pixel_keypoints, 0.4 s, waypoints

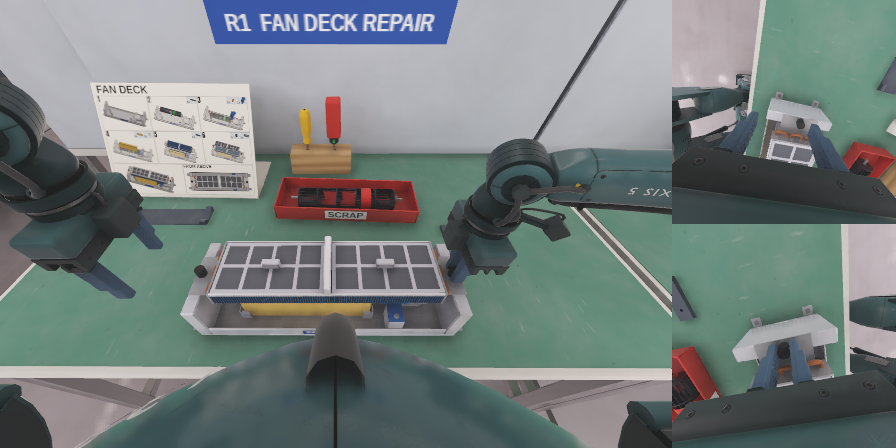R 213 82 447, 1 68 73, -1 73 -68, 17. L -280 58 355, 2 67 74, 0 -74 67, 70. Base. Head 0 47. Camera 495, 0 -68 -73

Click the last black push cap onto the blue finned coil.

R647499500614548513623588487 L236465499 E501500
